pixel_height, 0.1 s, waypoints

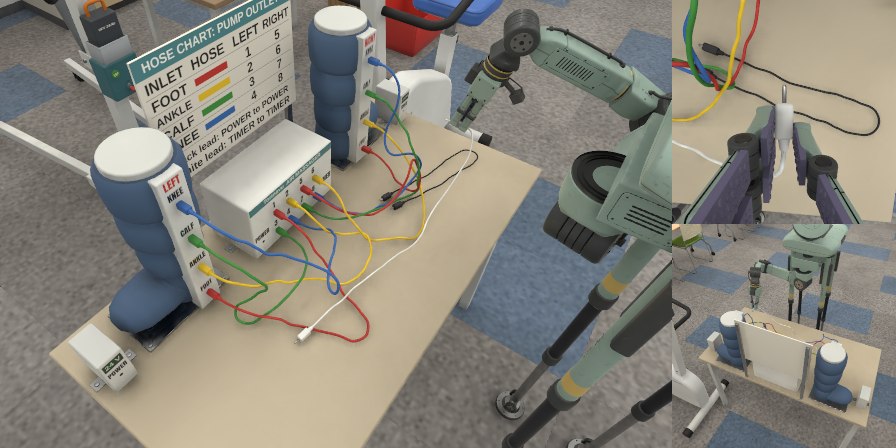R 315 691 934, -24 96 14, 51 0 86, 13. Base. Camera 913, 1 76 65, 100 -2 0

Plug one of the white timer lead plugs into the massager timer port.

R471096207501508500493 B500500500
